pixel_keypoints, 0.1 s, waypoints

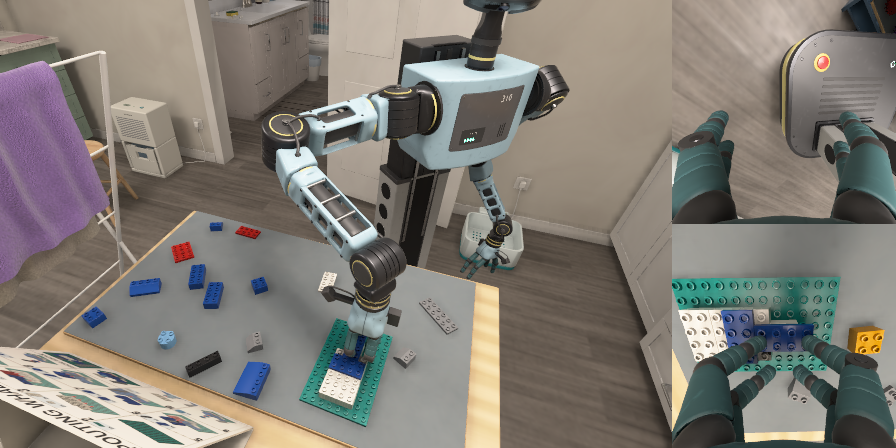R 56 233 707, -4 78 63, 36 -58 73, 35, tips 19 -25 130, 19 26 130, -19 18 129, -19 -17 129. L 567 184 1448, -19 81 55, -88 11 -46, 112, tips 19 66 131, 19 -66 131, -19 -66 131, -19 66 131. Base. Camera 1499, 3 -78 -62

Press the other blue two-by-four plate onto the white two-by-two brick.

R532620498521701491533655507t500492501i500508501m500514502r500485502 L653532499628571499651563499i500500500m500500500r500500500 B500500500
